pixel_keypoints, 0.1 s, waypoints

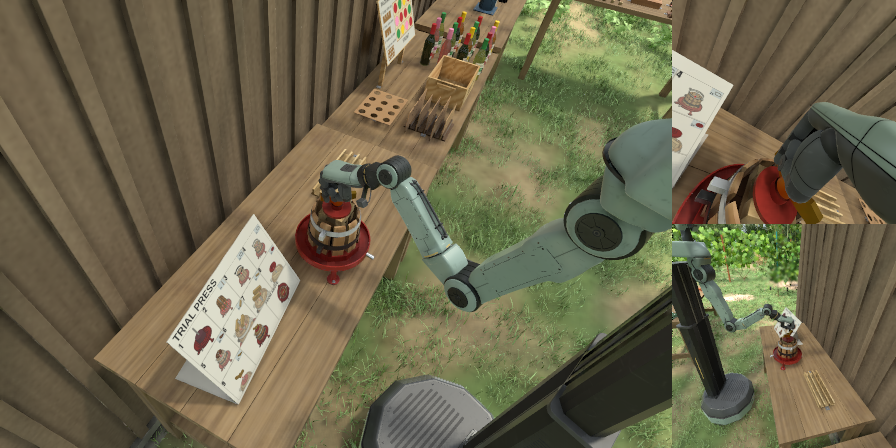R -26 -80 1227, -29 51 81, -77 -63 12, 0, tips 27 53 96, 24 53 147, 8 52 90, -13 49 80. Base. Camera 1158, 8 -65 -75

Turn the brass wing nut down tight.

R516402536506442534501437533t499500501i500498499m501500500r500500500 B500500500
